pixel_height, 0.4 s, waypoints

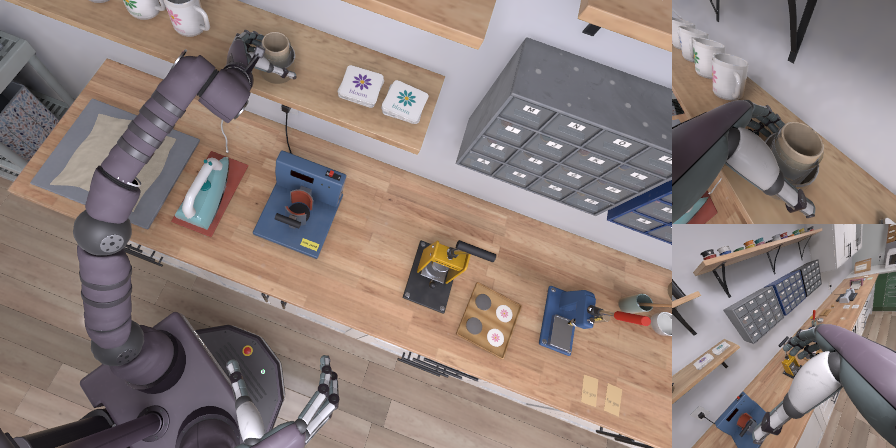R -30 608 -10, 0 57 82, 100 -1 1, 114, tips 15 -24 137, 21 109 141, 4 109 141, -13 110 136, -28 111 118. L -79 749 678, 62 57 53, 64 1 -77, 114, tips 15 23 138, 21 -106 141, 4 -106 141, -13 -106 136, -28 -108 119. Camera 1302, 8 94 33, 100 -9 0

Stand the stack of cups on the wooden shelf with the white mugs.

R278366694500500500500 L271057554500500500498t500498501i500500501m501500500r501499500l500500500
